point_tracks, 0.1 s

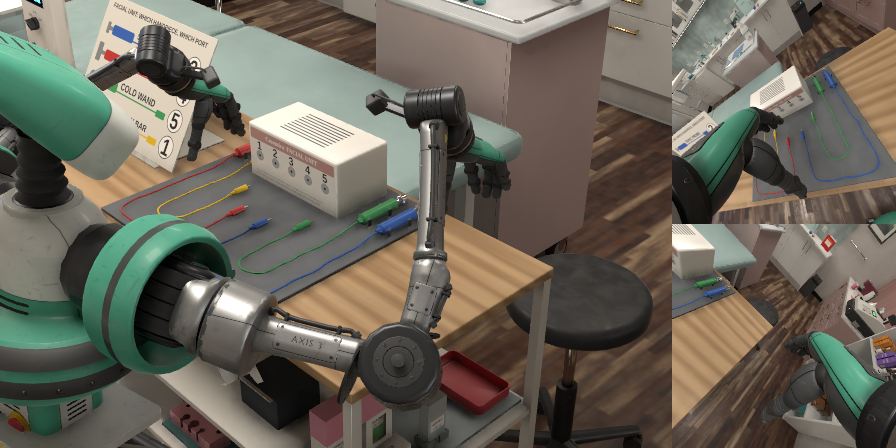R 177 -29 1445, 1 86 52, 60 -42 68, 96, tips 15 -12 123, 21 106 124, 4 106 125, -13 107 122, -28 104 102. L -206 -142 1731, 2 85 52, -60 43 -68, 96, tips 15 12 123, 21 -106 124, 4 -106 125, -13 -107 122, -28 -104 102. Base. Camera 1037, -2 -85 -52
0: (462.9, 127.2, 1.383)
1: (437.2, 220.1, 1.405)
2: (478.8, 186.9, 1.484)
3: (0.015, -0.012, 0.123)
4: (0.021, 0.106, 0.124)
5: (0.004, 0.106, 0.125)
6: (-0.013, 0.107, 0.122)
7: (-0.028, 0.104, 0.102)
10: (209.2, 75.3, 1.669)
11: (191.5, 153.2, 1.692)
12: (237.4, 128.2, 1.770)
13: (0.015, 0.012, 0.123)
14: (0.021, -0.106, 0.124)
15: (0.004, -0.106, 0.125)
16: (-0.013, -0.107, 0.122)
17: (-0.028, -0.104, 0.102)
base: (0.000, 0.000, 0.000)

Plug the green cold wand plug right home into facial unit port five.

0: (462.4, 140.5, 1.394)
1: (436.9, 232.5, 1.416)
2: (478.2, 198.9, 1.495)
10: (210.5, 86.6, 1.679)
11: (192.8, 163.9, 1.702)
12: (238.3, 138.6, 1.781)
